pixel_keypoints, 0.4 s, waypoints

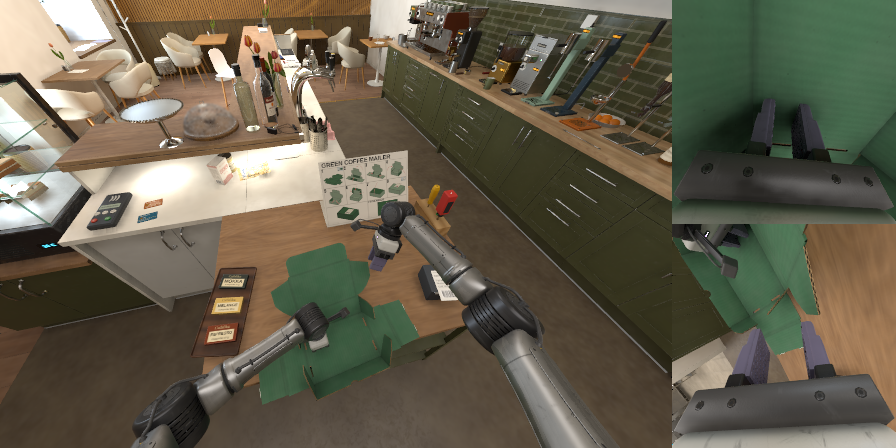R 125 120 709, -29 86 42, 3 -44 90, 38. L -56 374 737, 5 65 76, 31 71 -63, 22. Base. Head -4 49. Camera 1715, 0 -66 -75

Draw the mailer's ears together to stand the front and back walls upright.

R566539427547581491548574441 L478654506484680505480660505 B500500500
